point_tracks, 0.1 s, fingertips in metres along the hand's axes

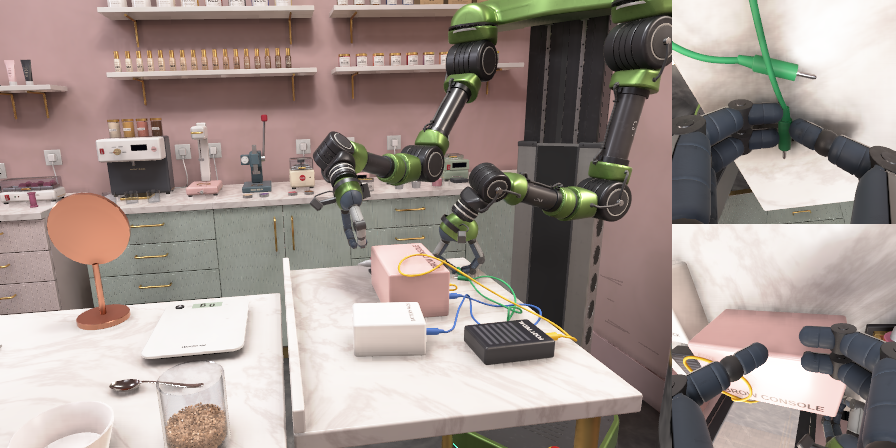R 55 51 1006, 24 97 0, -10 3 99, 24, tips 0 -21 129, 12 20 131, -12 20 130. L 302 123 1142, 8 97 22, -97 2 25, 5, tips 0 13 129, 12 -10 131, -12 -10 131. Base. Camera 401, -3 -97 -24
0: (347.1, 192.4, 1.007)
1: (361.9, 246.7, 0.985)
2: (358.7, 246.2, 1.028)
3 thumb: (0.000, -0.021, 0.129)
4 index: (0.012, 0.020, 0.131)
5 middle: (-0.012, 0.020, 0.130)
10: (457.6, 225.6, 1.115)
11: (453.1, 273.1, 1.145)
12: (463.8, 273.2, 1.139)
13 thumb: (0.000, 0.013, 0.129)
14 index: (0.012, -0.010, 0.131)
15 middle: (-0.012, -0.010, 0.131)
base: (0.000, 0.000, 0.000)

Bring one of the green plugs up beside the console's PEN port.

0: (347.1, 192.5, 1.006)
1: (361.9, 246.8, 0.984)
2: (358.7, 246.3, 1.028)
3 thumb: (0.000, -0.022, 0.130)
10: (458.0, 227.3, 1.116)
11: (455.1, 274.8, 1.145)
12: (463.6, 274.8, 1.140)
13 thumb: (0.000, 0.009, 0.127)
14 index: (0.012, -0.006, 0.128)
15 middle: (-0.012, -0.006, 0.128)
